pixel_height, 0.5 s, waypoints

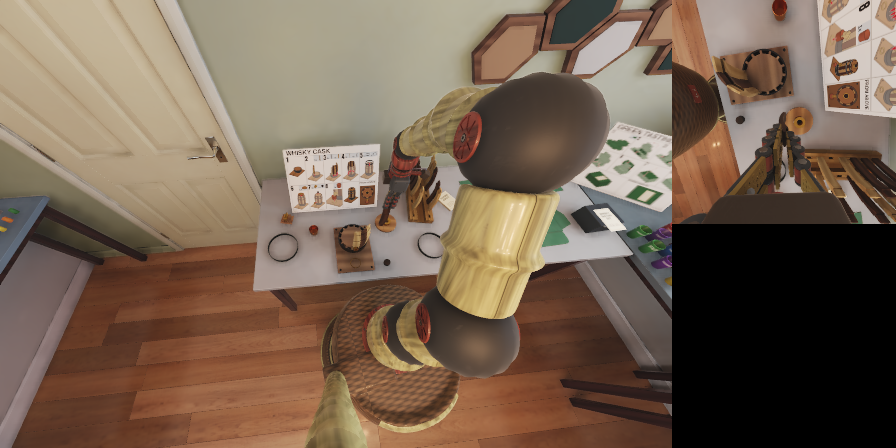R 201 698 489, 1 100 0, 1 0 100, 6. Base. Camera 945, 0 87 50, 100 0 0

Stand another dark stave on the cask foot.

R382209247499395501494 B500500500
